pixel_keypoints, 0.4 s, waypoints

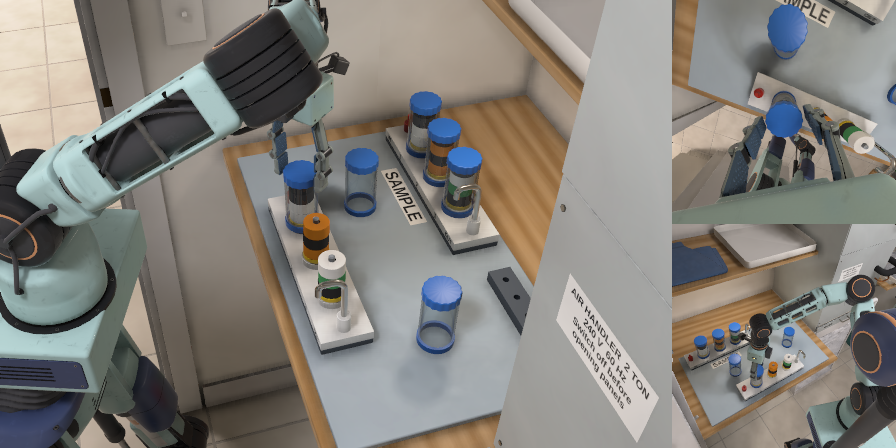R -57 -88 1307, 0 73 69, 82 39 -42, 68. Base. Camera 989, 1 -73 -68

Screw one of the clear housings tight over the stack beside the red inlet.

R463328500447407497482430503 B500500500
